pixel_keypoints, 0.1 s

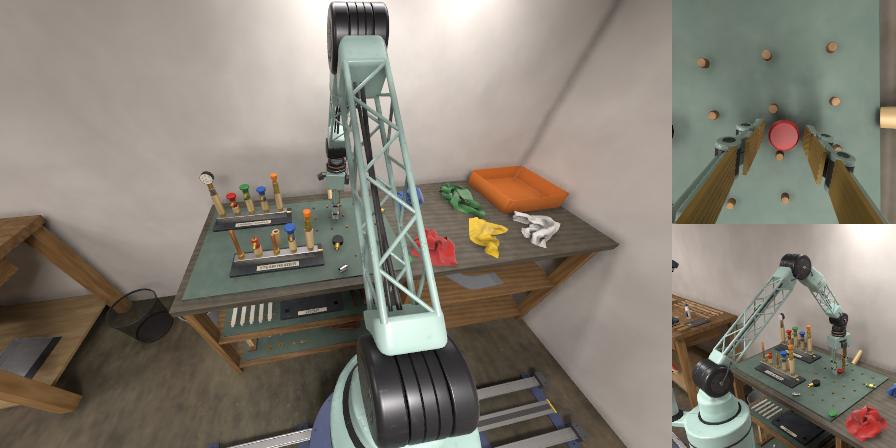R 1 -69 1170, 0 75 66, 9 -66 75, 58. Base. Head -45 41. Camera 766, 0 -75 -66

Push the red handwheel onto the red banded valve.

R499450500498482513500475487 B500500500
